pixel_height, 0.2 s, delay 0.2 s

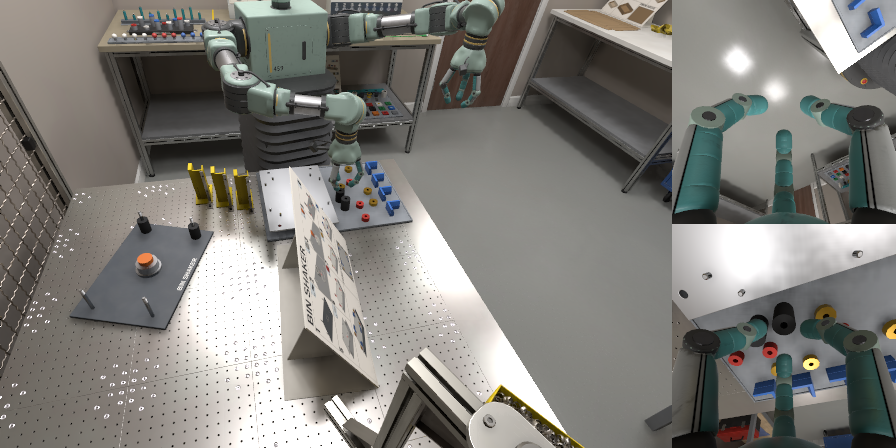R 59 686 908, 0 100 0, 54 0 84, 38, tips 0 -27 146, 23 13 146, -23 14 146. L 390 472 1057, 0 100 0, -100 0 -7, 37, tips 0 27 146, 23 -13 147, -23 -13 146. Base. Camera 767, 4 69 72, 100 -6 0

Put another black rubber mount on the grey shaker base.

R341182077500500500500t500500500i500500500m500500500 L456098295500500500501i499501500m500500500 B500500500
